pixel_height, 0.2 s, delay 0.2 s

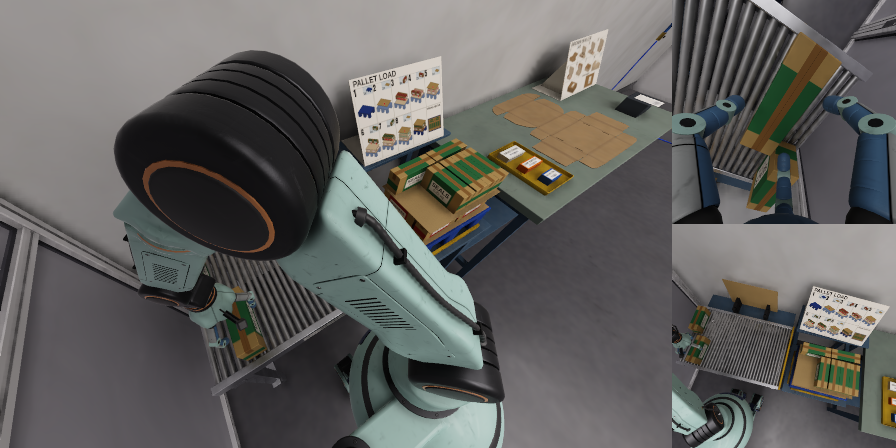R -270 624 151, 1 100 1, -86 1 -51, 97, tips 0 -57 146, 49 29 147, -49 28 146. Base. Head -31 55. Camera 748, 0 82 58, 100 0 0

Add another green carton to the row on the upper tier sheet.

R226317123499500501501t500500500i500500500m500500500 B500500500
